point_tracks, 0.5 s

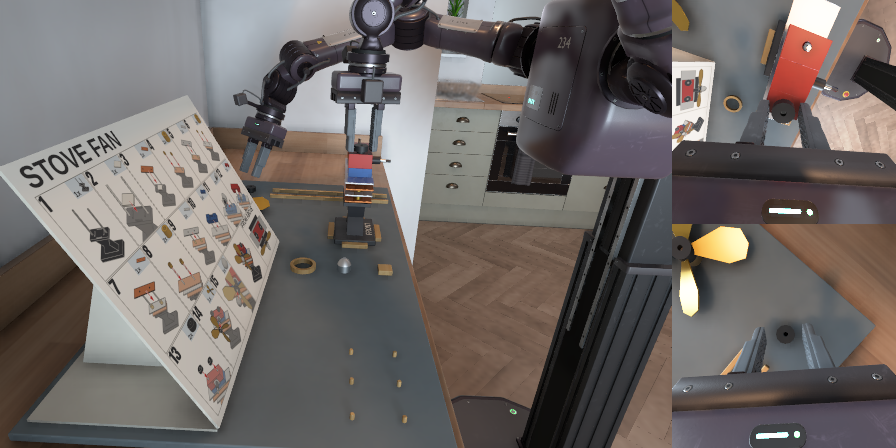R -207 -132 1041, -35 93 9, -69 -32 65, 40. L 46 -142 763, -5 91 41, 97 -5 23, 32. Base. Camera 381, 5 -91 -40
0: (266.3, 121.5, 1.030)
1: (256.9, 171.8, 1.022)
2: (242.9, 165.8, 1.061)
10: (366.0, 72.0, 0.714)
11: (374.6, 143.0, 0.770)
12: (346.5, 143.3, 0.757)
base: (0.000, 0.000, 0.000)

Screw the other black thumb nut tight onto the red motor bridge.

0: (266.4, 121.5, 1.031)
1: (256.9, 171.7, 1.022)
2: (242.9, 165.7, 1.061)
10: (366.0, 72.1, 0.715)
11: (362.2, 140.1, 0.787)
12: (358.9, 146.7, 0.740)
